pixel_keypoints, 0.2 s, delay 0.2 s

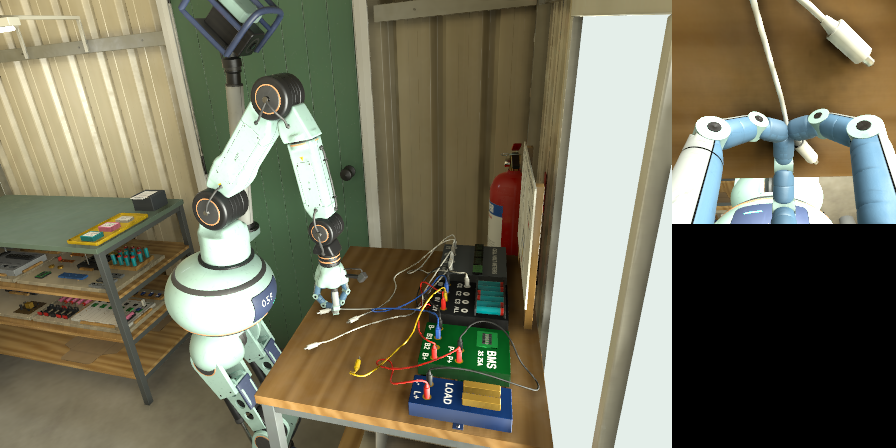R -4 241 1260, 8 92 39, -76 31 -57, 0, tips 0 -4 133, 9 7 133, -7 4 132. Base. Camera 711, -9 -92 -39

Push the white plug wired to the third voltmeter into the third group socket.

R493552488t500506495i494494495m506496496 B500500500
